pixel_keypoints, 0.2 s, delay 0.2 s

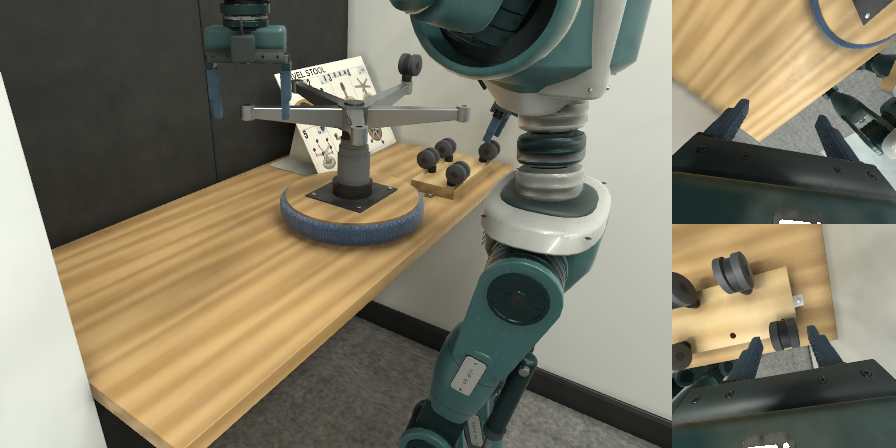R 433 -247 1387, -26 77 58, 58 -36 73, 62. L -130 -175 772, -1 89 45, 100 1 -1, 93. Base. Camera 507, 1 -89 -45

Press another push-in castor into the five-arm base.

R666329519642392519652381518 L410205500 B500500500
